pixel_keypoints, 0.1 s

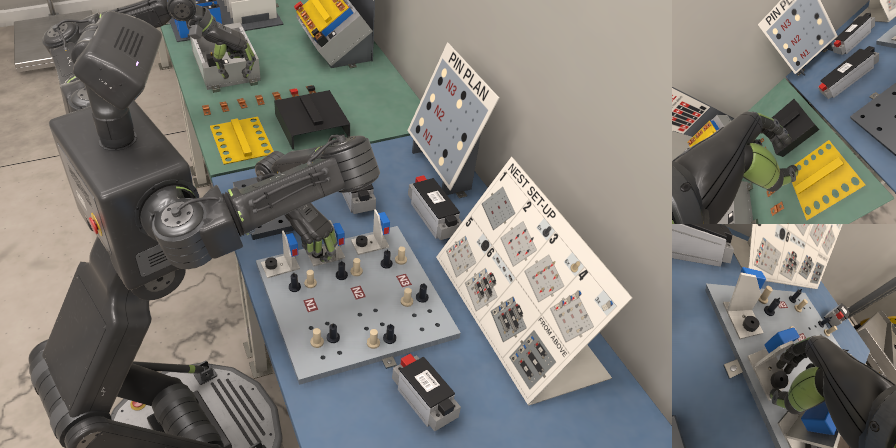R -43 60 1609, 0 74 68, 79 41 -45, 31, tips 16 24 124, 24 70 126, 6 70 126, -10 40 66, -21 39 60. L -260 -391 1803, 1 73 68, -97 17 -17, 34, tips 15 -23 124, 24 -72 125, 6 -71 125, -10 -40 66, -21 -39 59. Base. Camera 1174, 0 -73 -69

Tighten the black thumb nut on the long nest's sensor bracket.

R480480500474531499487543502t499505500i500493500m500495500r500500500l500500500 L394210500388275500411271500t500500500i500500500m500500500r500500500l500500500 B500500500
